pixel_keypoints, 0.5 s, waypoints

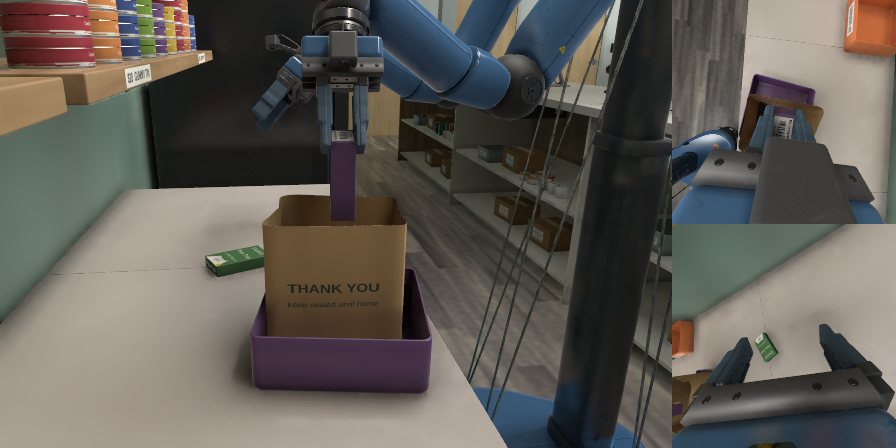R -143 -209 1065, -63 77 -8, -8 4 100, 94. L 8 -96 628, 2 97 -24, -100 1 -4, 29. Camera 374, 0 -95 -32

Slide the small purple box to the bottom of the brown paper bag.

R465272500 L504359542488497546524497545
